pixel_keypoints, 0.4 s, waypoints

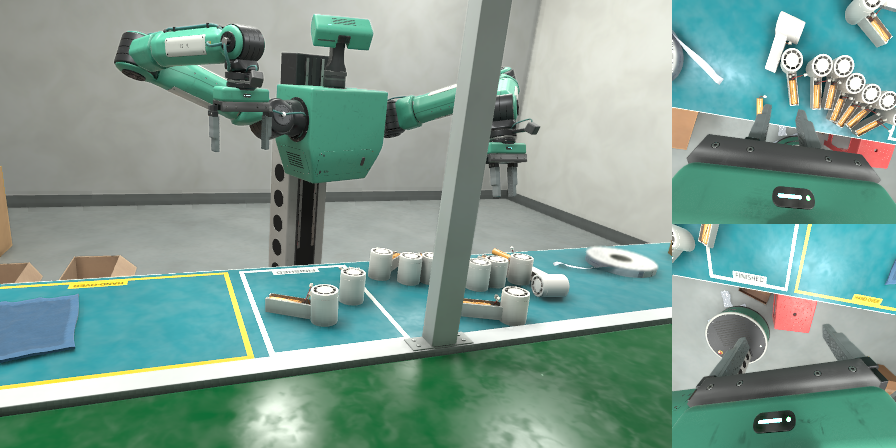R -207 -172 1057, -7 95 30, -78 14 -61, 110. L 424 -80 1218, 4 100 0, -94 4 -35, 37. Camera 449, 7 -95 -30

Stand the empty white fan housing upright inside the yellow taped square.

R406296500431379500377383500 L684450525678518511698519504
